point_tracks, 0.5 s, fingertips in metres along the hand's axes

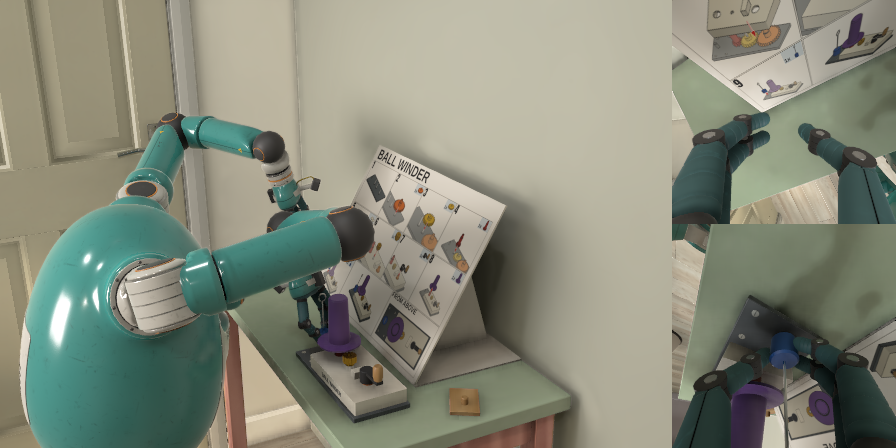R -27 227 1684, 34 93 15, 47 -30 83, 21, tips 0 -21 145, 12 17 146, -12 17 146. L -77 25 1898, 31 84 44, -9 49 -87, 31, tips 0 25 146, 12 -23 147, -12 -23 147. Base. Camera 1722, -3 -94 -33
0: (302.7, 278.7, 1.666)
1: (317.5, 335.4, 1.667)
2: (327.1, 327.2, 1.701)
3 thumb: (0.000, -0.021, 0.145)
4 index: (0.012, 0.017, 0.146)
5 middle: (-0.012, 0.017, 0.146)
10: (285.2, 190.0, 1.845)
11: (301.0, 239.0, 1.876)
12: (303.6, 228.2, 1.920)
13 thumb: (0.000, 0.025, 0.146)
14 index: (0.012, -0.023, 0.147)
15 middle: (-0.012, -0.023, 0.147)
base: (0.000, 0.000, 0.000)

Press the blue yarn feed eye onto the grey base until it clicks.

0: (302.7, 274.7, 1.663)
1: (319.1, 330.1, 1.670)
2: (325.3, 324.9, 1.692)
3 thumb: (0.000, 0.009, 0.130)
4 index: (0.012, -0.006, 0.136)
5 middle: (-0.012, -0.006, 0.136)
10: (285.6, 190.6, 1.846)
11: (301.3, 239.6, 1.877)
12: (303.9, 228.9, 1.921)
13 thumb: (0.000, 0.024, 0.146)
14 index: (0.012, -0.024, 0.147)
15 middle: (-0.012, -0.024, 0.146)
